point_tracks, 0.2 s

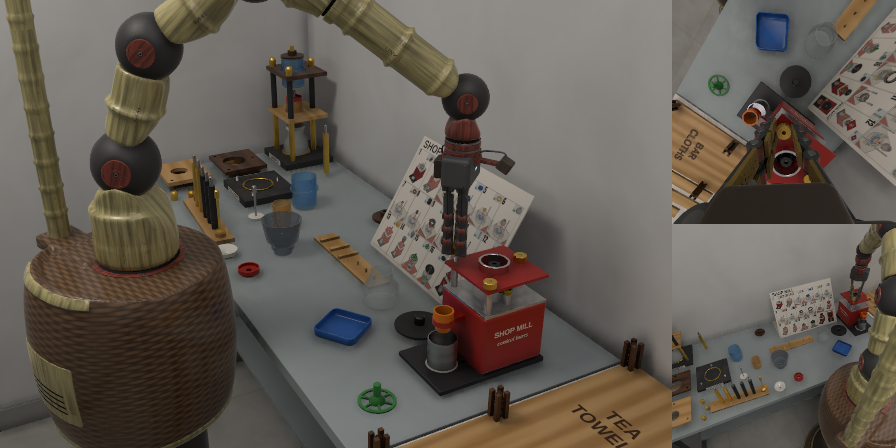R 224 34 1485, 1 90 43, 38 -40 83, 23. Camera 907, -2 -90 -43
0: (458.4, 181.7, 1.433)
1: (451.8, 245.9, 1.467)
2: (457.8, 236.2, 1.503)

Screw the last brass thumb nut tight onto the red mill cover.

0: (457.6, 183.8, 1.435)
1: (451.6, 247.0, 1.471)
2: (456.5, 239.0, 1.501)
